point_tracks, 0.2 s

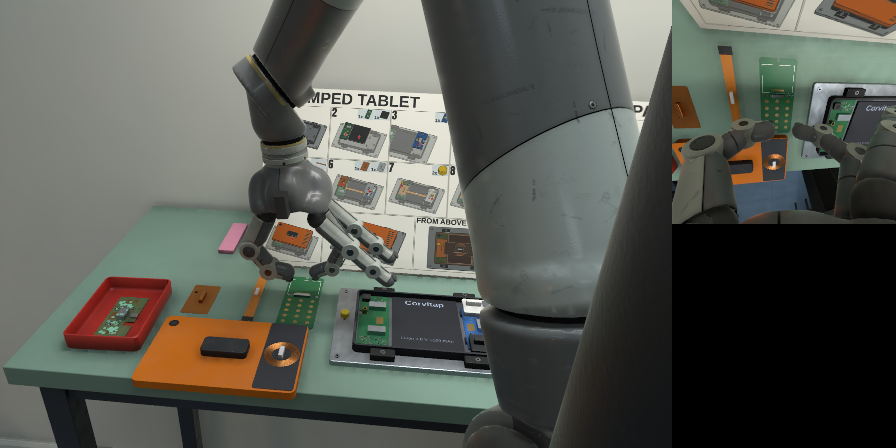R -48 75 773, 10 90 42, 99 -5 -13, 20, tips 0 -23 158, 30 125 157, 0 20 160, -30 123 159. Base. Camera 476, 2 -89 -46
0: (290.6, 198.6, 0.722)
1: (288.0, 275.9, 0.775)
2: (315.5, 274.9, 0.770)
3: (0.000, -0.023, 0.158)
4: (0.030, 0.125, 0.157)
5: (0.000, 0.020, 0.160)
6: (-0.030, 0.123, 0.159)
base: (0.000, 0.000, 0.000)

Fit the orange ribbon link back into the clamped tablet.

0: (256.7, 195.1, 0.737)
1: (258.1, 270.4, 0.792)
2: (284.9, 268.9, 0.787)
5: (0.000, 0.021, 0.160)
6: (-0.030, 0.125, 0.157)
